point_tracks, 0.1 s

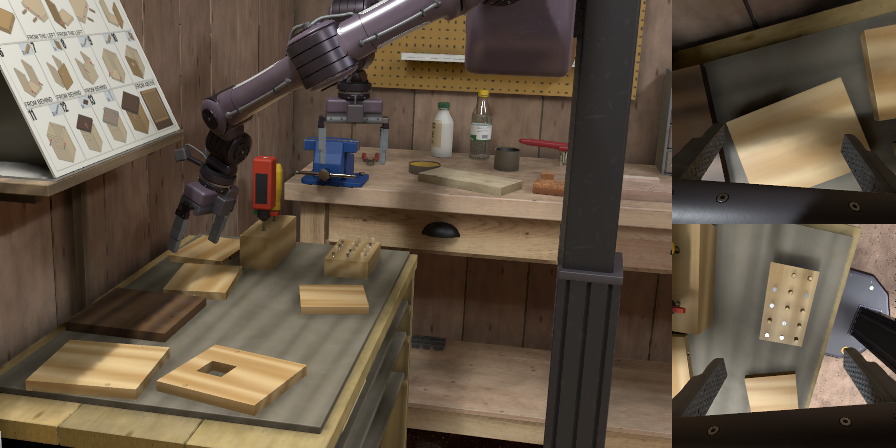R 33 -134 1845, -2 97 26, 100 0 6, 110. L -272 32 1756, -36 87 35, 52 -13 85, 110. Base. Camera 595, 2 -97 -26
0: (353.0, 97.5, 1.814)
1: (319.4, 156.6, 1.841)
2: (383.5, 157.2, 1.849)
10: (213.0, 184.5, 1.714)
11: (214.9, 234.9, 1.811)
12: (171.1, 244.5, 1.701)
base: (0.000, 0.000, 0.000)

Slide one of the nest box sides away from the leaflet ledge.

0: (353.1, 97.4, 1.815)
1: (319.5, 156.6, 1.842)
2: (383.6, 157.1, 1.850)
10: (208.3, 187.3, 1.730)
11: (216.2, 236.4, 1.829)
12: (173.2, 250.6, 1.720)
